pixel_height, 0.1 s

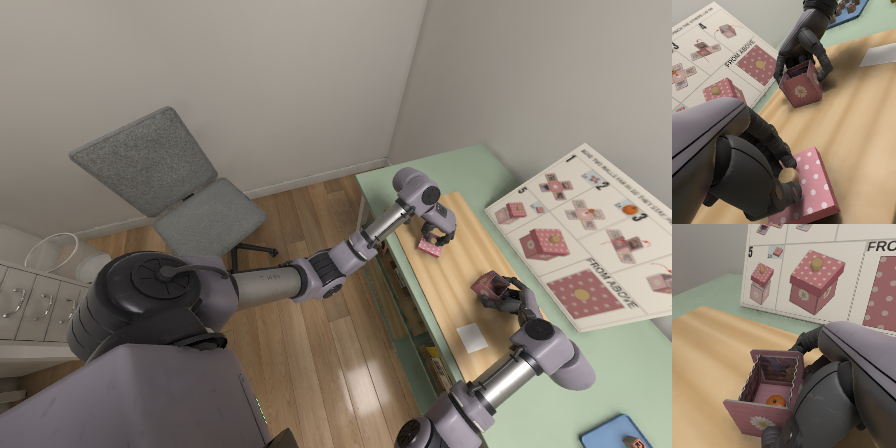R 444 652 158, -40 75 53, 82 3 57, 35, tips 15 13 115, 24 81 119, 5 45 62, -12 43 56, -28 40 51. L 300 622 301, 10 99 -12, -92 14 37, 11, tips 15 -34 124, 22 -60 125, 5 -59 125, -12 -41 57, -27 -39 53. Base. Camera 680, 0 87 50, 100 0 0

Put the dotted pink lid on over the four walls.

R489289027500500500485t501508499i500492499m500500501r500500500l500500500 L439235095500506500489t502484494i499509497m500507497r500500500l500499499 B500500500
